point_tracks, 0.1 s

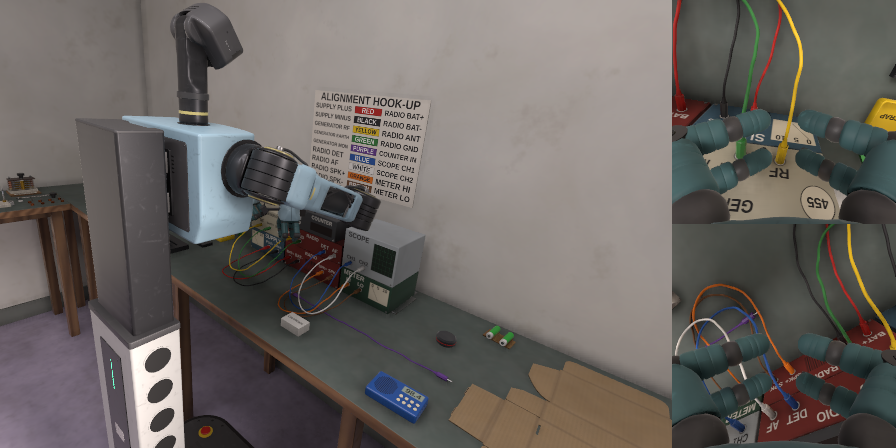R -161 59 1187, -10 94 33, -29 -35 89, 19, tips 19 -18 109, 19 18 109, -19 17 109, -19 -18 109. L -335 -6 1388, -8 93 36, -87 -24 43, 19, tips 19 17 109, 19 -17 109, -19 -17 109, -19 17 109. Base. Camera 1403, 10 -94 -32
0: (288.3, 206.0, 1.148)
1: (287.1, 243.2, 1.170)
2: (285.0, 238.5, 1.205)
3: (0.019, -0.018, 0.109)
4: (0.019, 0.018, 0.109)
5: (-0.019, 0.017, 0.109)
6: (-0.019, -0.018, 0.109)
10: (247.6, 191.3, 1.345)
11: (244.1, 220.2, 1.396)
12: (251.8, 222.5, 1.380)
13: (0.019, 0.017, 0.109)
14: (0.019, -0.017, 0.109)
15: (-0.019, -0.017, 0.109)
16: (-0.019, 0.017, 0.109)
base: (0.000, 0.000, 0.000)

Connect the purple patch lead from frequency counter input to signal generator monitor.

0: (300.1, 211.9, 1.099)
1: (297.6, 250.7, 1.119)
2: (297.1, 245.7, 1.156)
3: (0.019, -0.019, 0.110)
5: (-0.019, 0.018, 0.109)
10: (245.3, 189.0, 1.320)
11: (240.5, 218.9, 1.366)
12: (249.5, 220.9, 1.356)
13: (0.019, 0.018, 0.109)
15: (-0.019, -0.018, 0.109)
16: (-0.019, 0.018, 0.109)
